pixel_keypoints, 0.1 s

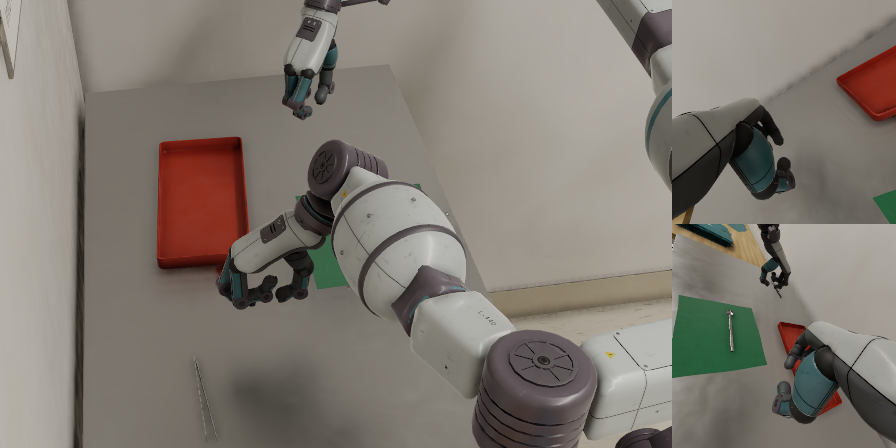R -42 -198 1904, 0 79 61, -51 53 -68, 13, tips 24 35 133, 26 82 135, 9 54 93. L -100 116 1600, 1 79 61, 97 -15 18, 13, tips 24 -35 133, 26 -81 135, 9 -54 93. Base. Camera 1135, -1 -79 -61

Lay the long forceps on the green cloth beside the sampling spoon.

R474236500480321500470334500t500499500i500500500m500500500 L403552475421646476394652475t500500500i500499501m500501500
